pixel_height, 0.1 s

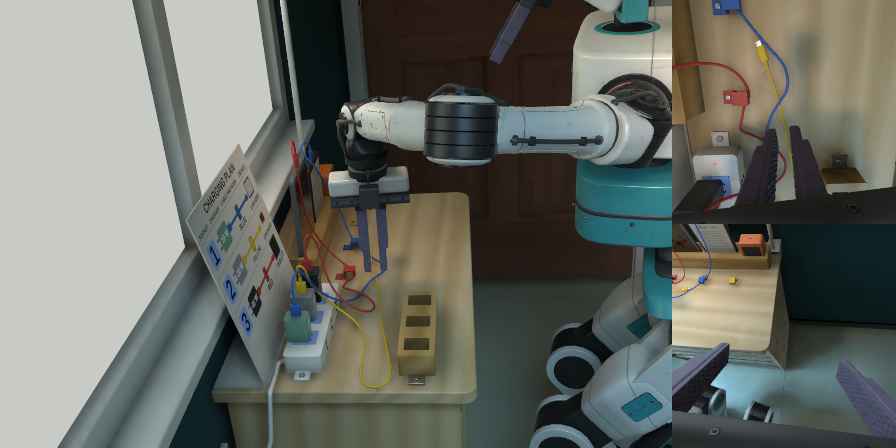R 292 431 1611, -52 85 -6, 17 17 97, 128. L 0 656 1174, -1 100 0, 100 1 -2, 15. Camera 709, -5 44 90, 99 10 0

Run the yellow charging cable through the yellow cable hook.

R496053278 L375265049500497499500
